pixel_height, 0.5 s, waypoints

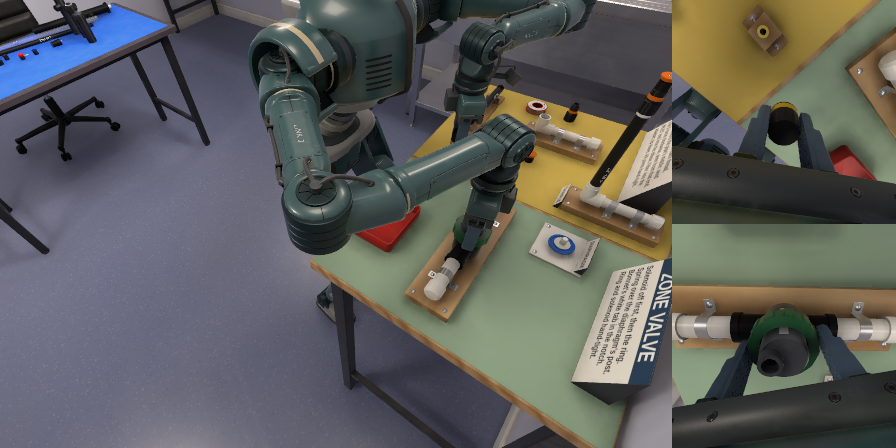R 231 556 431, 0 100 0, 41 0 91, 68. L 248 526 672, 0 100 0, -7 0 -100, 29. Base. Camera 638, -4 77 63, 100 6 0

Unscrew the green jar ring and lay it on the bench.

R472228082499372500490 L457136113500500500471 B500500500
